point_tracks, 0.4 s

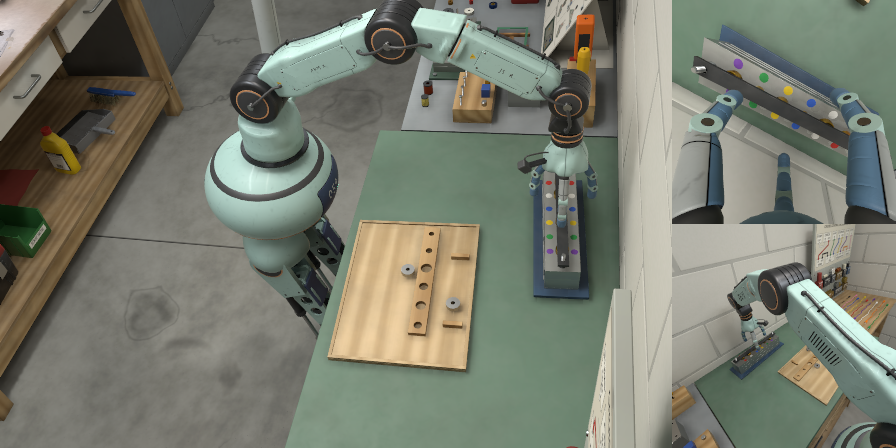R 472 -50 1515, 14 76 64, 25 -65 72, 113, tips 0 -61 153, 58 33 151, -57 33 151. Base. Camera 1270, -16 -67 -72
0: (564.9, 151.5, 1.439)
1: (560.8, 219.5, 1.467)
2: (562.3, 179.5, 1.563)
3: (0.000, -0.061, 0.153)
4: (0.058, 0.033, 0.151)
5: (-0.057, 0.033, 0.151)
base: (0.000, 0.000, 0.000)

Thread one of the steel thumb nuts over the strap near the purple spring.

0: (564.8, 151.4, 1.439)
1: (560.9, 213.7, 1.480)
2: (562.0, 184.4, 1.550)
3: (0.000, -0.043, 0.153)
4: (0.041, 0.024, 0.153)
5: (-0.041, 0.023, 0.153)
